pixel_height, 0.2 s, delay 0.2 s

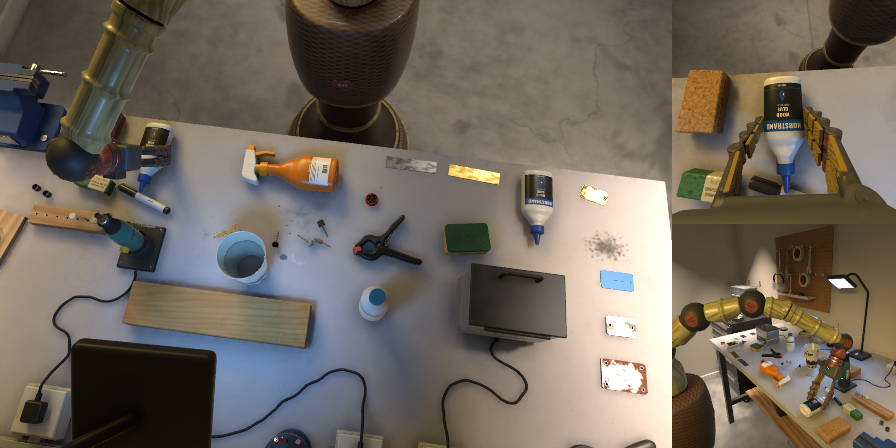R -438 952 514, 8 86 50, 99 0 -15, 63. Camera 988, 0 94 33, 100 0 0

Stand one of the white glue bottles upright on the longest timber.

R142145070490500501494
